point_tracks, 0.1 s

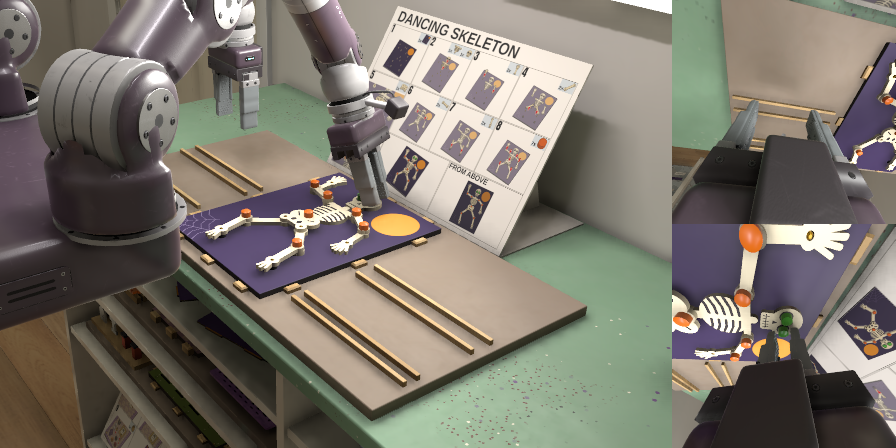R 59 -46 1317, 26 92 29, 51 -38 77, 20. L -169 -186 1453, -2 89 45, 60 37 -71, 70. Base. Camera 610, 2 -89 -46
0: (353.7, 118.5, 1.282)
1: (367.3, 198.0, 1.301)
2: (379.7, 188.7, 1.332)
10: (233.1, 43.3, 1.399)
11: (249.4, 120.8, 1.422)
12: (221.9, 105.8, 1.485)
base: (0.000, 0.000, 0.000)

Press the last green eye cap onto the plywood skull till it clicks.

0: (354.3, 114.4, 1.279)
1: (366.6, 195.1, 1.295)
2: (381.5, 184.1, 1.332)
10: (233.1, 43.3, 1.399)
11: (249.3, 120.8, 1.422)
12: (221.9, 105.9, 1.485)
